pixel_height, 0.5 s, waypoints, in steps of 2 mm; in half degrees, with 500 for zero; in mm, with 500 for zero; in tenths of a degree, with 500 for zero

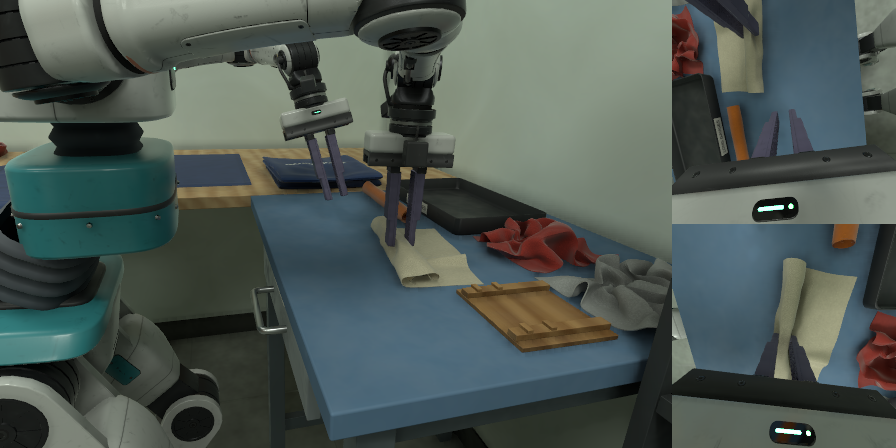R 110 237 668, -2 100 0, 99 2 13, 20. L 4 206 832, 29 94 -16, -94 24 -25, 20. Base. Camera 1087, 1 31 95, 100 -3 0

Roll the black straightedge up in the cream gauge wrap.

R385236426497493514480 L334191441 B500500500
